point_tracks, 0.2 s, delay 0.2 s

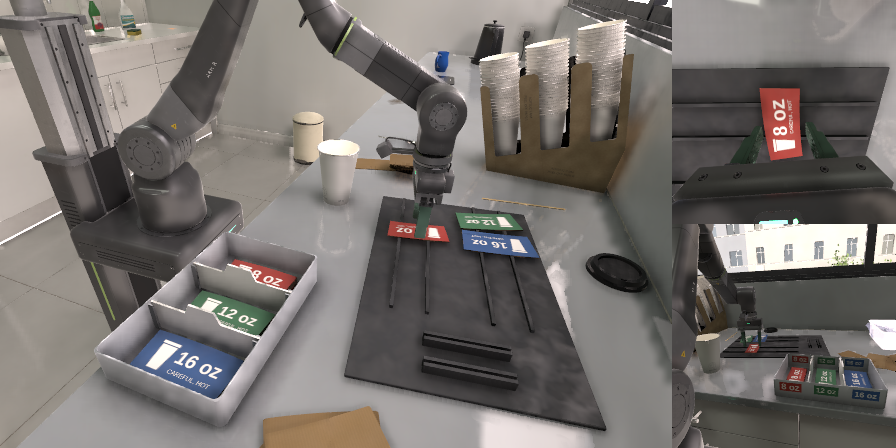R 167 -4 767, -4 84 55, 13 -54 83, 61. Base. Camera 448, 4 -83 -55
0: (429.0, 166.1, 0.702)
1: (419.6, 232.4, 0.733)
2: (417.4, 210.8, 0.801)
base: (0.000, 0.000, 0.000)

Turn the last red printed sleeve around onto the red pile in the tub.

0: (428.5, 166.7, 0.700)
1: (419.2, 233.1, 0.732)
2: (417.1, 211.4, 0.800)
